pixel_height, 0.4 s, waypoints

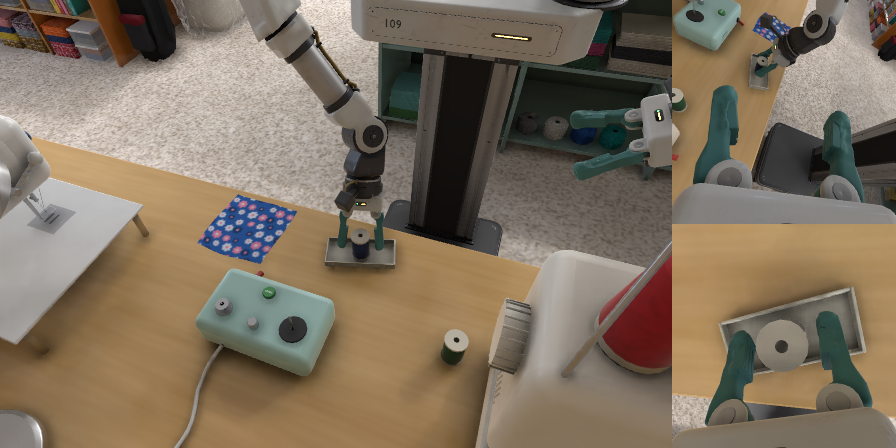R 4 622 498, -7 86 -50, -99 -1 12, 52. L 285 365 433, -87 42 28, 24 -14 96, 72. Camera 665, -5 75 66, 100 7 0

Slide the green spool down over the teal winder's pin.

R367231090499495500500 L582143300500500500500
